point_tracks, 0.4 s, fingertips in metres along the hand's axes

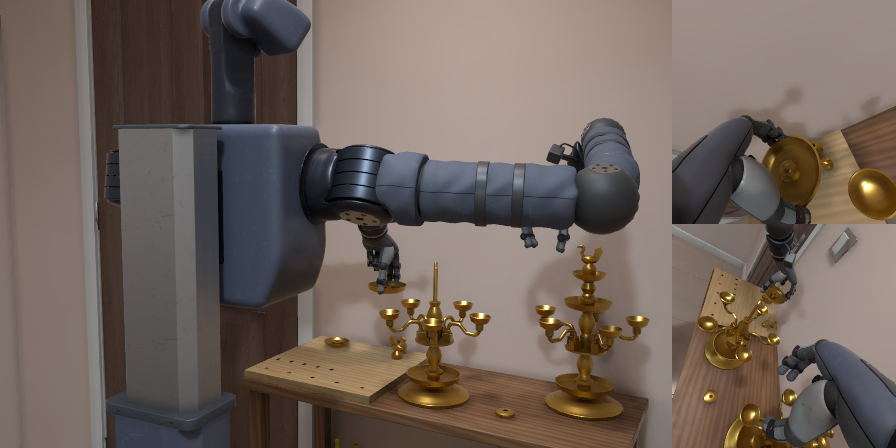R 396 35 1310, -1 99 11, -54 -10 83, 53, tips 15 12 124, 24 81 125, 6 81 125, -10 40 66, -21 39 59. L 118 139 1598, 0 99 12, -34 11 -93, 83, tips 15 2 124, 24 -96 125, 6 -96 125, -10 -42 56, -22 -42 51. Base. Camera 529, 0 -99 -12
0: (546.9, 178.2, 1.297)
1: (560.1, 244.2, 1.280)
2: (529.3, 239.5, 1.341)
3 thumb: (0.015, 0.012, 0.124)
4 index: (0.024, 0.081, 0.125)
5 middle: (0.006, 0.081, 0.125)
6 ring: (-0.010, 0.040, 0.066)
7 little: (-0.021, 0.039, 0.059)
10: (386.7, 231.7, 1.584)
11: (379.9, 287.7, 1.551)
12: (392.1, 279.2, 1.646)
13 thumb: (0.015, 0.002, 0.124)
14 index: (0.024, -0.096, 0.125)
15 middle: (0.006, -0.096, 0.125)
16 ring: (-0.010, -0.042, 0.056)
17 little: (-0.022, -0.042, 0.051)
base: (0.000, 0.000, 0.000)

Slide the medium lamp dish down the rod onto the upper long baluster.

0: (546.9, 178.1, 1.296)
1: (560.1, 244.1, 1.279)
2: (529.2, 239.4, 1.341)
4 index: (0.024, 0.080, 0.125)
5 middle: (0.006, 0.080, 0.125)
10: (406.7, 203.3, 1.510)
11: (393.8, 260.1, 1.491)
12: (417.4, 255.5, 1.556)
13 thumb: (0.016, -0.015, 0.125)
14 index: (0.023, -0.087, 0.127)
15 middle: (0.006, -0.089, 0.125)
16 ring: (-0.011, -0.042, 0.056)
17 little: (-0.021, -0.042, 0.051)
base: (0.000, 0.000, 0.001)
